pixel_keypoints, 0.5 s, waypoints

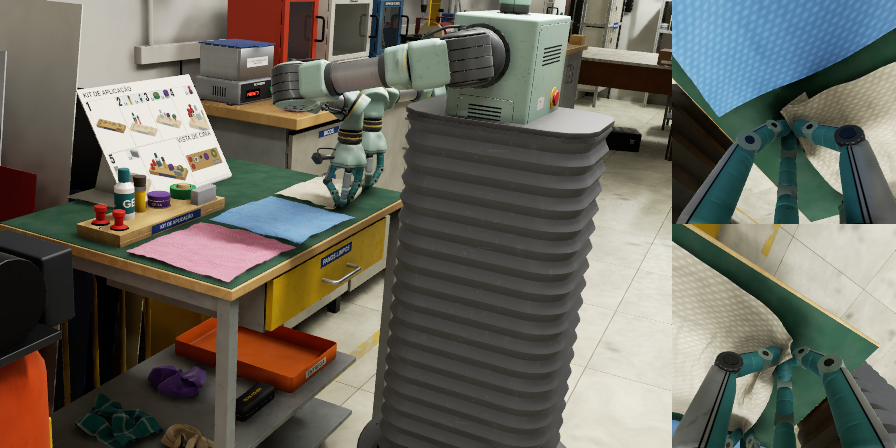R 81 -107 2167, -6 95 31, 88 20 -44, 0, tips 0 -12 145, 5 3 143, -6 4 144. L 23 -57 2001, -7 95 31, -88 -20 44, 6, tips 0 20 144, 6 4 147, -4 5 147. Base. Camera 1382, 6 -95 -31

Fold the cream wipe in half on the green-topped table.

R542376494537441494541442495t500513493i486492490m514490490 L523397493512465495527470492t500492497i474507483m524507483 B500500500
